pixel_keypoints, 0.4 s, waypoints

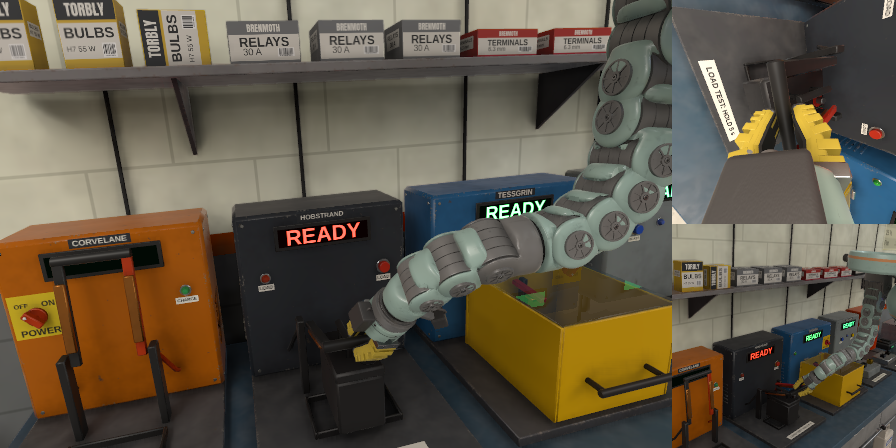R 42 193 673, -40 62 67, -22 -78 59, 14. Camera 562, -6 -97 -24

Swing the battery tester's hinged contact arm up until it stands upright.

R548535548516609539513592531
